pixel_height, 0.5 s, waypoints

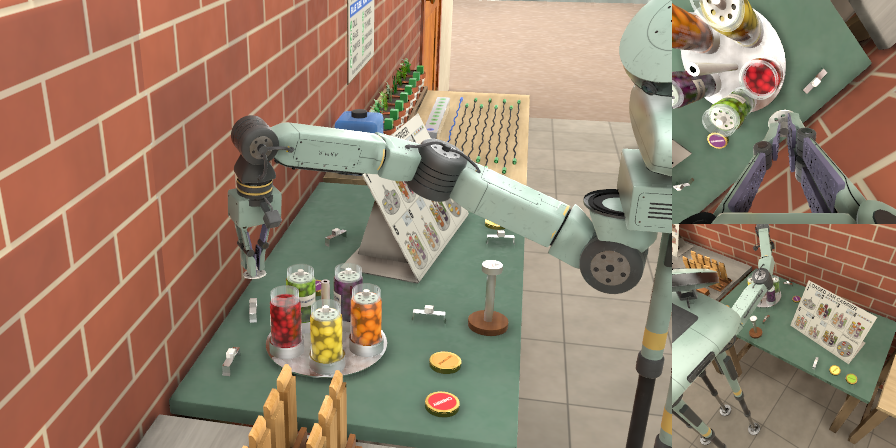R -159 666 1345, -6 99 9, -86 -1 -51, 9. Base. Camera 848, 0 40 92, 100 1 0

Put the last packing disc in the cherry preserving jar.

R282260196490503493491 B500500500
